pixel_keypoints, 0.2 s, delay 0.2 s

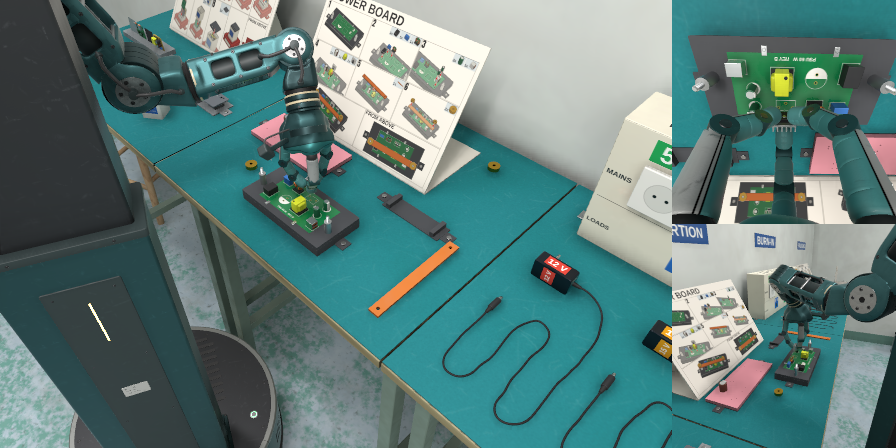R -50 -80 1042, 1 71 71, -25 -68 69, 10, tips 0 -12 152, 11 6 152, -12 7 153. Base. Camera 754, -2 -71 -71

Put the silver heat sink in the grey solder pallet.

R471368515474449518472439511t500506497i494497497m509493495 B500500500
